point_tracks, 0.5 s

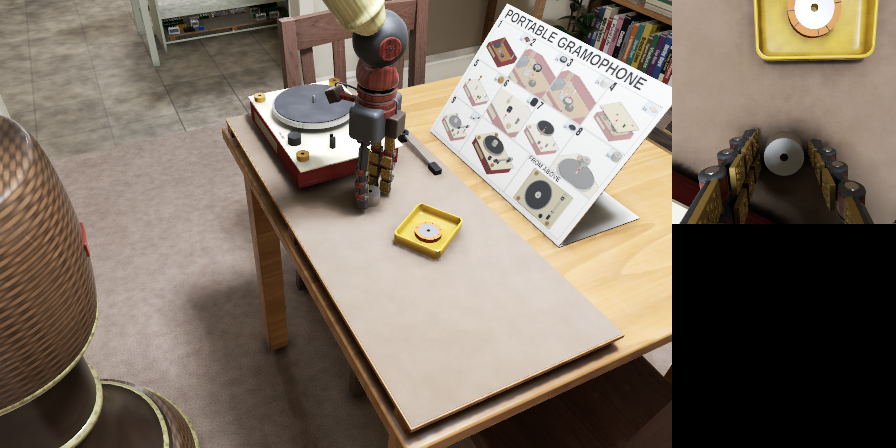R 63 -63 994, -1 76 65, -53 55 -65, 49. Base. Camera 658, 0 -76 -65
0: (373.6, 130.4, 0.915)
1: (379.3, 178.6, 1.016)
2: (360.6, 198.3, 0.971)
base: (0.000, 0.000, 0.000)

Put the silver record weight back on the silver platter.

0: (373.4, 130.2, 0.915)
1: (376.2, 181.5, 1.009)
2: (363.4, 194.9, 0.978)
